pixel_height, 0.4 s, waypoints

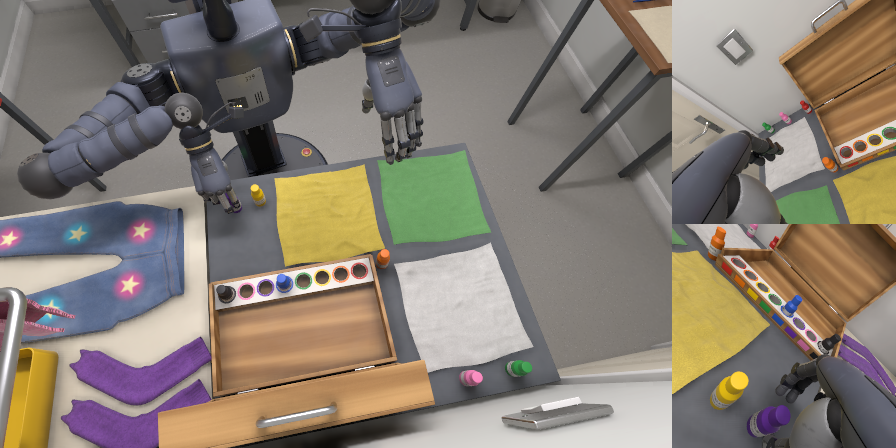R -269 792 441, 0 100 0, 37 0 -93, 44, tips 15 17 125, 24 76 126, 6 76 126, -10 40 66, -22 39 59. L 72 529 422, 0 100 0, -37 0 93, 96, tips 15 12 123, 21 -106 124, 4 -106 125, -13 -107 122, -28 -104 102. Base. Camera 863, -1 91 42, 100 1 0

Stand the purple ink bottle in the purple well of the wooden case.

R229194071500500500488t500506500i500494500m501494500r500500500l501500499 L379130334
